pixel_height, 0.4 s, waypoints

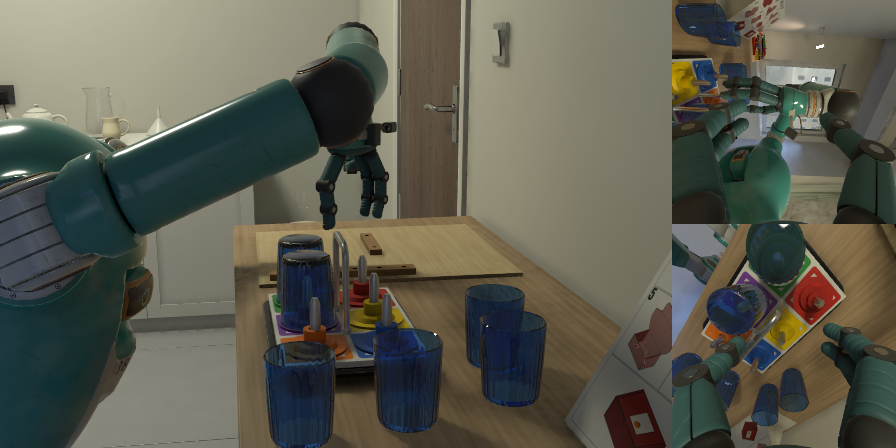R 19 253 1169, -2 100 0, 61 1 80, 86, tips 0 -52 146, 12 51 147, -12 50 147. L 36 155 1309, 12 0 -99, 0 -100 0, 80, tips 0 49 145, 12 -48 147, -12 -48 147. Base. Camera 436, 0 22 97, 100 1 0

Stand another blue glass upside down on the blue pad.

R442241158500500500501t500499500i500501500m500501500 L348152269500500500501t500500500i500500500m500500500 B500500500
